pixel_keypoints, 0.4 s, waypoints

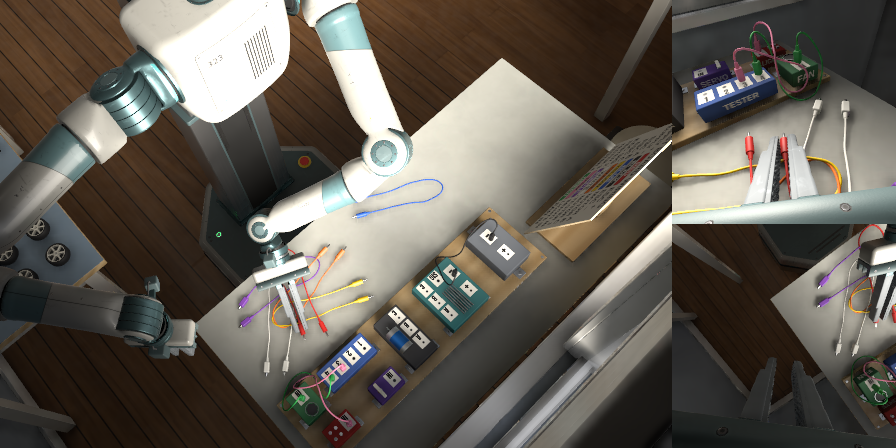R -324 265 1418, 8 38 92, 100 0 -9, 22. L -86 244 1610, 31 93 21, -94 33 -6, 11. Base. Camera 1589, -7 -38 -92

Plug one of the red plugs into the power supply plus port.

L446577485458647485466643485 B500500500
